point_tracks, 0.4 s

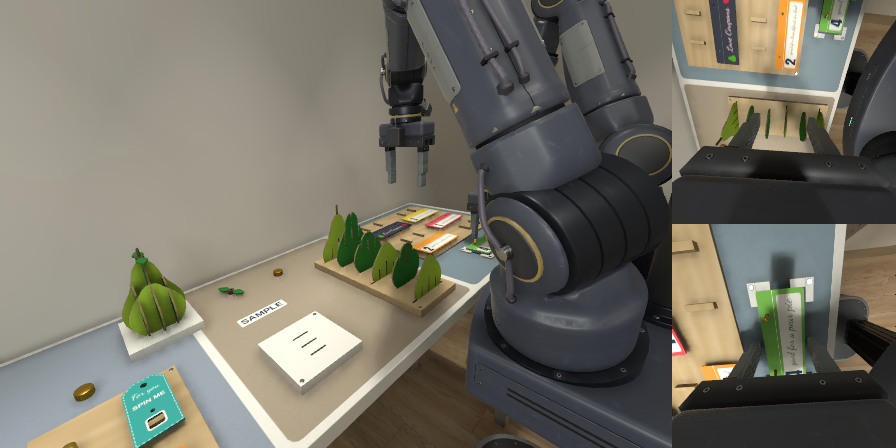R 410 37 807, 8 94 33, 67 19 -72, 67. L 157 -100 674, 8 94 32, 67 19 -72, 67. Base. Camera 343, -8 -94 -32
0: (492.3, 193.0, 0.768)
1: (472.0, 233.1, 0.839)
2: (505.6, 240.5, 0.776)
10: (404.7, 121.9, 0.635)
11: (422.2, 180.1, 0.643)
12: (389.5, 176.9, 0.705)
base: (0.000, 0.000, 0.000)

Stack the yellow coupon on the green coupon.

0: (491.7, 182.2, 0.763)
1: (471.4, 223.5, 0.834)
2: (505.1, 230.1, 0.771)
10: (410.1, 135.0, 0.656)
11: (426.9, 191.2, 0.664)
12: (394.7, 187.1, 0.726)
